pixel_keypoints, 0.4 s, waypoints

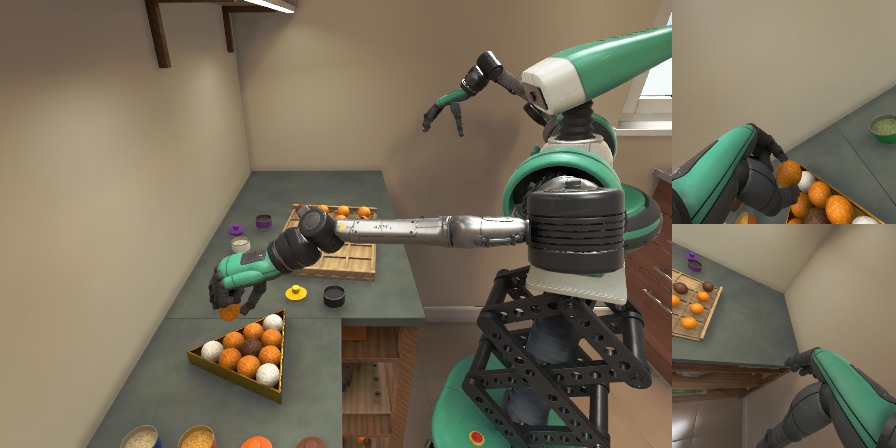R 344 -300 1172, 1 88 47, -84 -25 48, 96, tips 15 -12 123, 21 106 124, 4 106 125, -13 107 122, -28 104 102. L -184 142 638, -33 85 42, 94 25 23, 19, tips 15 -23 124, 15 -69 125, 6 -43 68, -10 -42 61, -22 -40 55. Camera 544, -1 -88 -47

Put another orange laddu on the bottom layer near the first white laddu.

R610301500 L405549482395635481381631485t500496499i500504499m500500500r500500500l501500501
